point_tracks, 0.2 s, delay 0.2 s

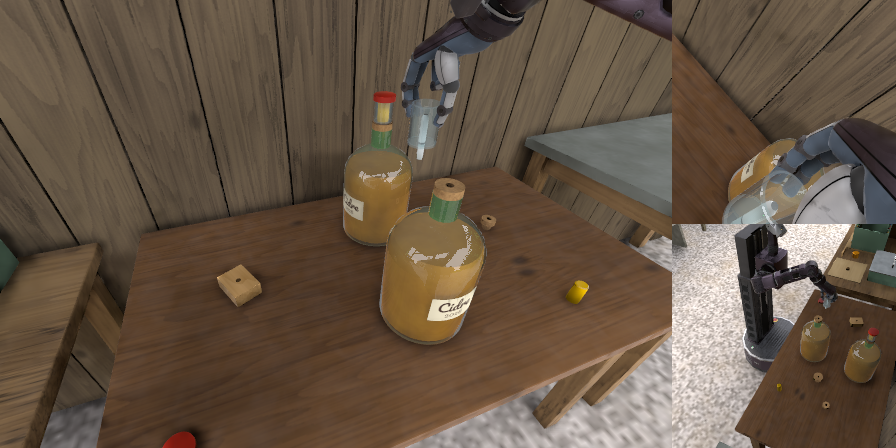R 121 -149 429, 0 80 60, -48 -53 70, 33, tips 13 16 104, 20 62 105, 5 61 105, -8 36 47, -18 35 43. Base. Head -13 37. Camera 1245, 0 -80 -60
0: (443.8, 3.0, 0.357)
1: (439.5, 117.5, 0.410)
2: (412.4, 106.2, 0.447)
3: (0.013, 0.016, 0.104)
4: (0.020, 0.062, 0.105)
5: (0.005, 0.061, 0.105)
6: (-0.008, 0.036, 0.047)
7: (-0.018, 0.035, 0.043)
base: (0.000, 0.000, 0.000)
head: (-0.235, 0.643)

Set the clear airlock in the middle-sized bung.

0: (495.4, -5.7, 0.346)
1: (480.0, 111.3, 0.405)
2: (457.5, 103.4, 0.432)
3: (0.014, 0.032, 0.101)
4: (0.019, 0.054, 0.104)
5: (0.005, 0.054, 0.103)
6: (-0.008, 0.035, 0.047)
7: (-0.018, 0.034, 0.043)
